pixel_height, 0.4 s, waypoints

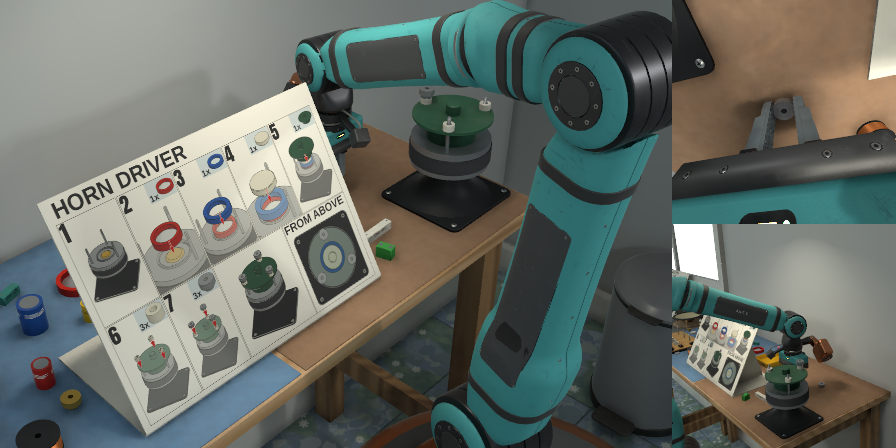R -10 796 1230, 0 100 0, -68 0 -73, 24. Base. Camera 818, 0 58 82, 100 0 0

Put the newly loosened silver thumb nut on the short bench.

R329189017500500500489 B500499500
